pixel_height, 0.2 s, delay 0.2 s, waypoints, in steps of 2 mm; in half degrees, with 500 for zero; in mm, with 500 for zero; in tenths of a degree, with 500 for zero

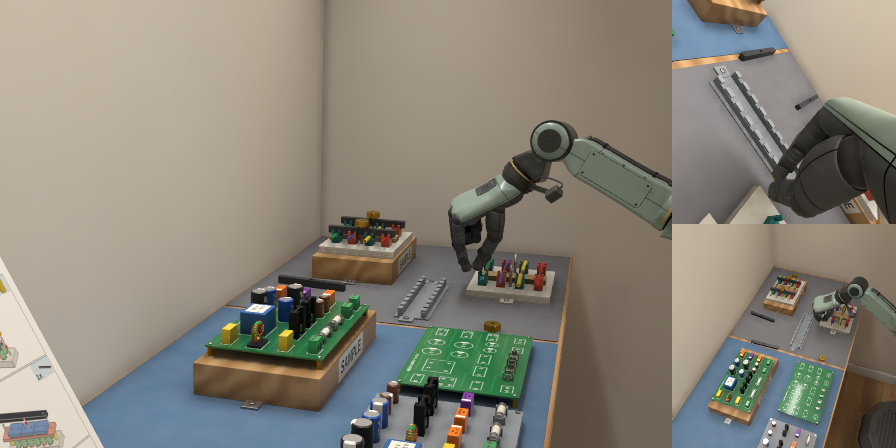R 255 402 1575, 0 97 24, -100 -1 2, 0, tips 20 46 148, 23 66 151, 8 54 75, -13 52 67. Base. Camera 1320, 0 21 98, 100 -2 0

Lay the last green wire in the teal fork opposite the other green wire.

R476261459500522500501t503514495i502485495m500499501r500500500 B500500500
